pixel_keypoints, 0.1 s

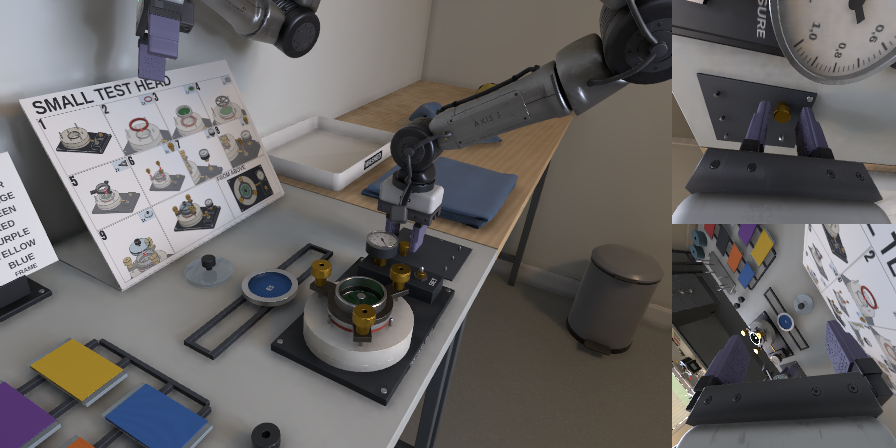R -262 -238 704, -1 100 -7, -48 5 88, 94. L 121 24 847, -6 87 48, -86 -29 41, 34. Base. Camera 464, 6 -87 -49

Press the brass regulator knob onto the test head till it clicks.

R325142500 L576436508 B500500500
